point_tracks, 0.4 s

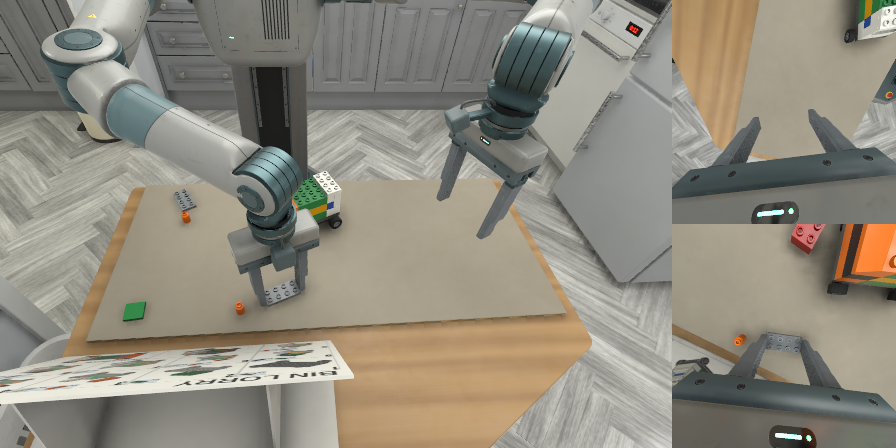R -99 119 656, -5 67 74, 89 -31 33, 63. L 220 -22 624, -5 67 74, -50 -66 56, 90. Base. Camera 594, 5 -67 -74
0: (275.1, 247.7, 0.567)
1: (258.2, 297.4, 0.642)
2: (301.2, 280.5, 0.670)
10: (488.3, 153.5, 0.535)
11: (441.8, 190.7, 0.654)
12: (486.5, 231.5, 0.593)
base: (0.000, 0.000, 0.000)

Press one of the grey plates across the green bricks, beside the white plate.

0: (274.5, 235.4, 0.549)
1: (259.7, 286.4, 0.626)
2: (299.0, 272.3, 0.650)
10: (488.4, 153.5, 0.535)
11: (441.8, 190.8, 0.654)
12: (486.5, 231.6, 0.593)
